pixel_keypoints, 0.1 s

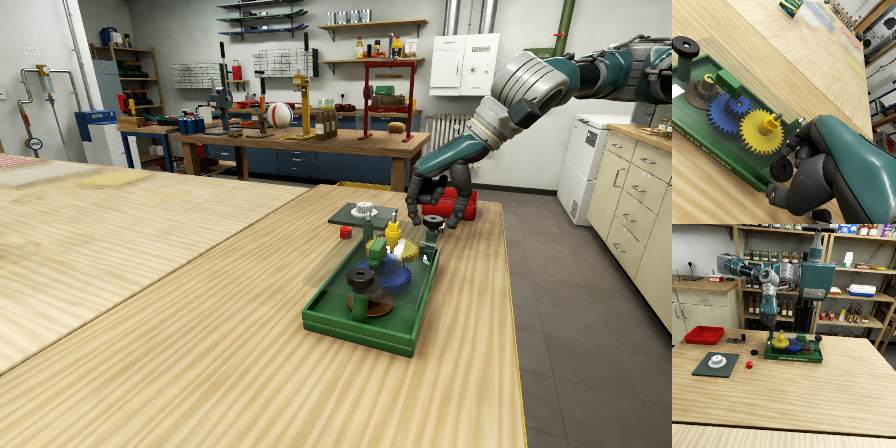R 157 -8 556, 1 93 37, -96 -9 26, 23, tips 15 20 124, 15 73 125, 6 43 74, -10 40 66, -22 39 60. Base. Camera 290, -1 -93 -37

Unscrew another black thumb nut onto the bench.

R604378501610497484583487517t500500500i500500500m500500500r500500500l500500500 B500500500
